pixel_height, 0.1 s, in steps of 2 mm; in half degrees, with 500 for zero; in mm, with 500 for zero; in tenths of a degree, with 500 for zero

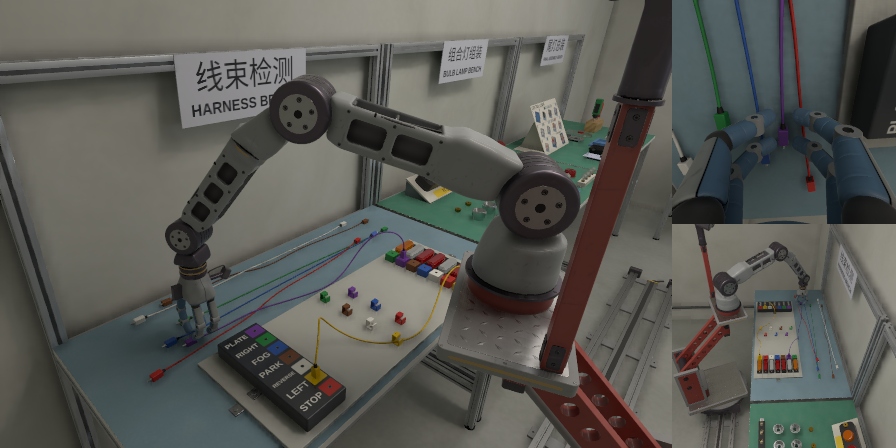R -302 691 826, -1 100 -3, 71 -1 -70, 18, tips 18 -17 147, 18 17 146, -18 17 147, -18 -17 146. Base. Camera 1527, 1 44 90, 100 -3 0

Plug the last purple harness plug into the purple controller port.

R199331412500499500501t500500500i500501500m500500500r500500500 B500500500
